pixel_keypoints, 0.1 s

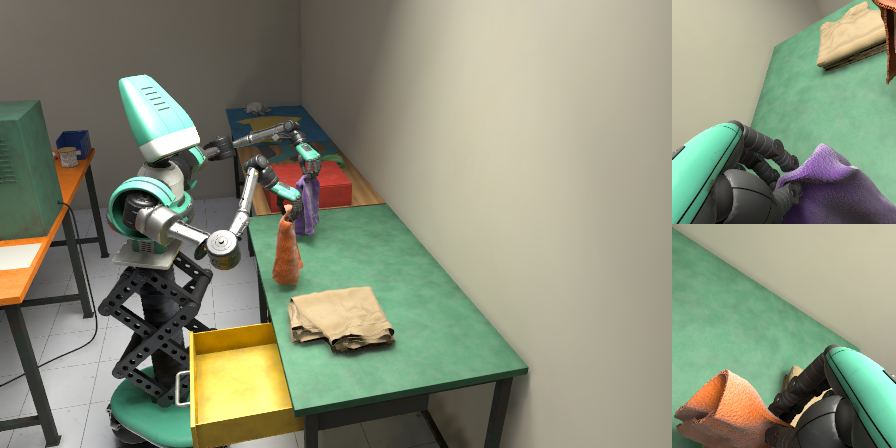R -156 -27 1816, 1 90 43, 100 -3 4, 6, tips 14 30 124, 21 50 126, 5 52 128, -13 48 122, -27 49 109. L -112 -189 2148, 5 93 38, -68 -25 69, 0, tips 22 -46 121, 30 -59 126, 5 -52 124, -12 -50 122, -27 -52 109. Base. Camera 1841, 1 -90 -43

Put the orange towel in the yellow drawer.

R452439500451487500456487500t506539482i497477489m500485492r500499499l500500500 L470387500t498474486i491521491m500507497r500500500l500500500 B453478495
